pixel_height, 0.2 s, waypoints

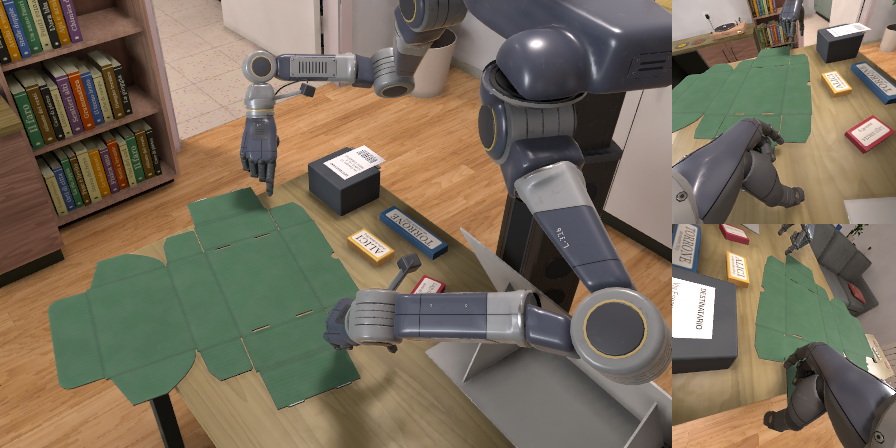R -153 858 1158, 0 99 13, -1 13 -99, 49, tips 15 3 124, 16 90 125, 6 44 74, -10 40 66, -21 39 60. L 47 857 708, 36 91 23, 75 -14 -65, 49, tips 15 -3 124, 15 -90 125, 6 -44 74, -10 -40 66, -21 -39 60. Base. Camera 903, -1 65 76, 100 1 0

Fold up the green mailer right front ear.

R270177042500500500501t500500500i500500500m500500500r500500500l501500500 L369336043499500500501t500500500i500500500m500500500r500500500l501500500 B500500500
